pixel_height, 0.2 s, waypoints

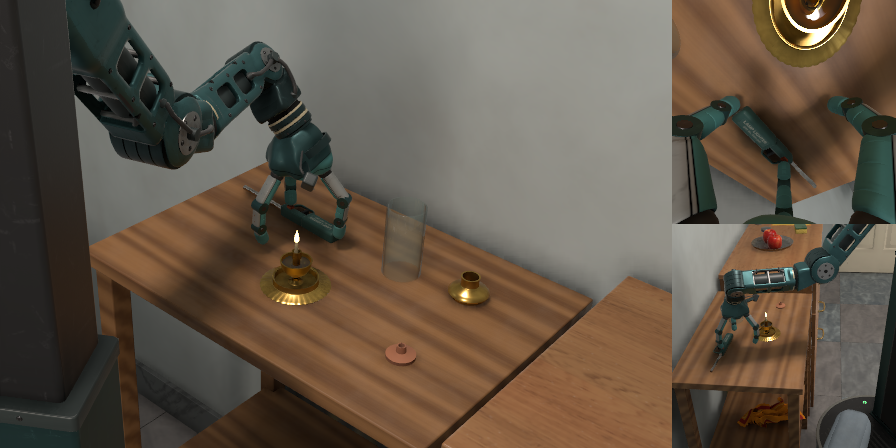R -22 776 1297, 1 100 3, -94 -1 33, 114, tips 0 -65 152, 56 32 152, -58 33 152. Base. Camera 812, 2 52 86, 100 -5 0

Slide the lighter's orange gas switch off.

R300225029497500500499t500500500i499500501m502499501 B500500500
